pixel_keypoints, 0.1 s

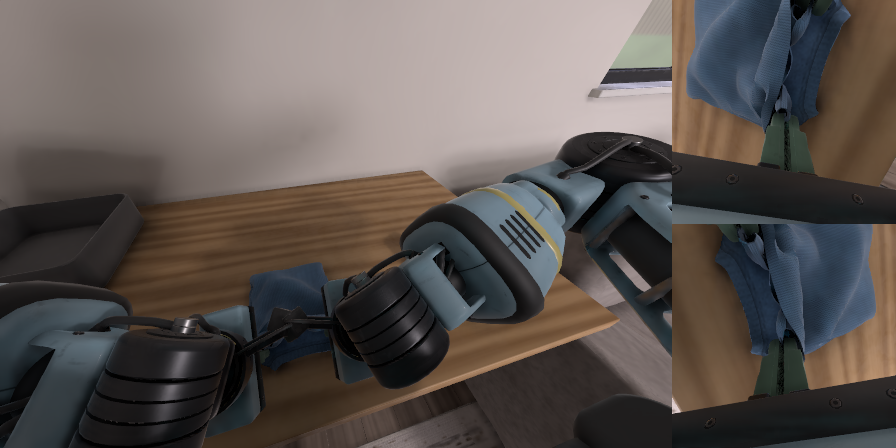R -8 171 370, -25 42 87, -20 -90 38, 3. L -116 193 342, 1 38 92, 26 89 -37, 3. Base. Head -16 38. Camera 1163, 0 -78 -62

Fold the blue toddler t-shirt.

R518652496496673490492636505 L387713496425706492422671503 B500500500
